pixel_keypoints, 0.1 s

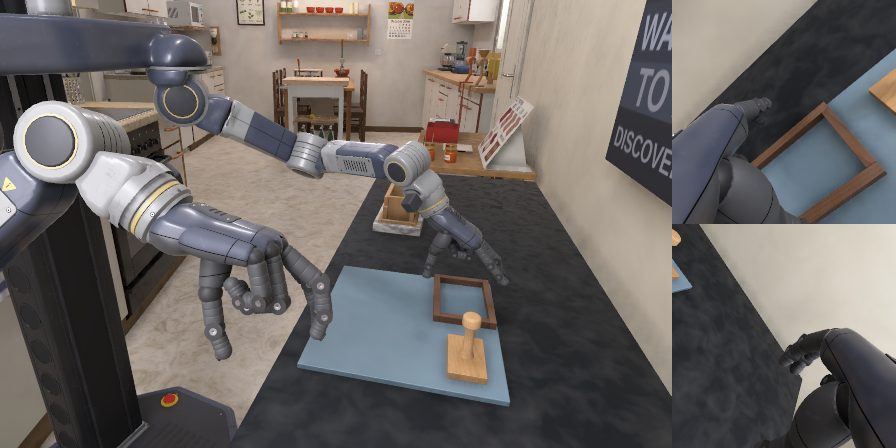R -62 102 400, 25 96 10, 97 -25 -6, 76, tips 15 1 125, 23 92 125, 7 92 125, -10 41 65, -21 39 59. L 229 102 828, -2 92 39, -95 -15 28, 96, tips 15 5 124, 25 -134 107, 4 -132 118, -9 -33 67, -20 -34 60. Camera 477, 2 -92 -39

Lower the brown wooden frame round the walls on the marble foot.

Rt500500500i500500500m500500500r500500499l500500500 L626497503589575502647590505t500501500i500498498m500500500r500500500l501500500
